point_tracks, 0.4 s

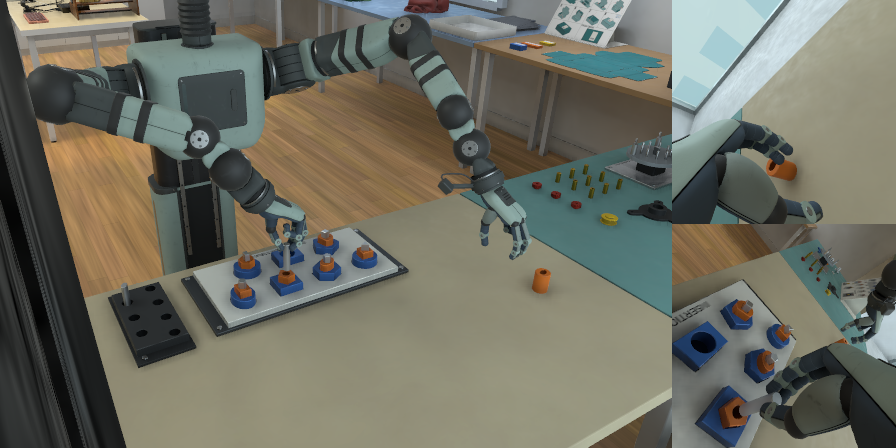R -94 39 1133, -1 87 49, 90 -20 38, 7, tips 13 30 104, 20 49 105, 6 49 105, -8 35 48. L 319 44 1180, -2 87 49, -74 -34 58, 50, tips 13 -8 104, 20 -70 105, 5 -71 106, -8 -34 55. Base. Camera 698, 1 -87 -49
0: (282.7, 185.5, 1.075)
1: (278.1, 245.3, 1.128)
2: (291.5, 242.2, 1.138)
3: (0.013, 0.030, 0.104)
4: (0.020, 0.049, 0.105)
5: (0.006, 0.049, 0.105)
6: (-0.008, 0.035, 0.048)
10: (508.8, 190.3, 1.121)
11: (483.1, 239.5, 1.200)
12: (515.6, 252.5, 1.160)
13: (0.013, -0.008, 0.104)
14: (0.020, -0.070, 0.105)
15: (0.005, -0.071, 0.106)
16: (-0.008, -0.034, 0.055)
base: (0.000, 0.000, 0.000)

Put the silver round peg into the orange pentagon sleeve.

0: (282.5, 185.7, 1.074)
1: (279.6, 245.1, 1.129)
2: (289.6, 242.8, 1.136)
3: (0.013, 0.035, 0.102)
4: (0.020, 0.046, 0.104)
5: (0.005, 0.047, 0.104)
10: (554.0, 196.3, 1.115)
11: (525.2, 246.0, 1.192)
12: (560.2, 258.3, 1.154)
13: (0.013, -0.007, 0.104)
